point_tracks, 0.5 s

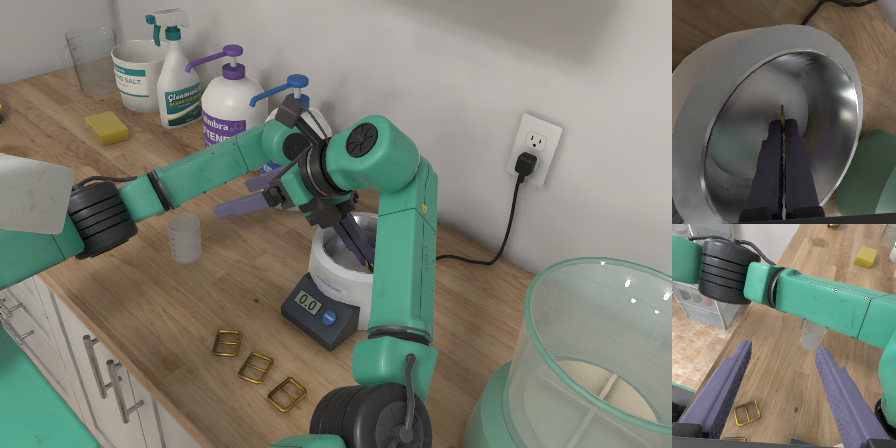R -129 -36 761, -77 18 62, 45 -53 72, 61. L 49 52 922, 51 73 45, 84 -32 -43, 2. Camera 692, 7 -78 -62
0: (304.8, 175.2, 0.687)
1: (220.6, 211.4, 0.732)
2: (255.5, 181.5, 0.790)
10: (327.3, 199.4, 0.868)
11: (371.3, 253.2, 0.917)
12: (359.5, 257.2, 0.927)

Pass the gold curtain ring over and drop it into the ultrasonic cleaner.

0: (304.8, 175.0, 0.687)
1: (220.7, 211.3, 0.732)
2: (255.5, 181.4, 0.790)
10: (327.0, 199.5, 0.869)
11: (374.5, 252.1, 0.916)
12: (355.8, 258.4, 0.931)
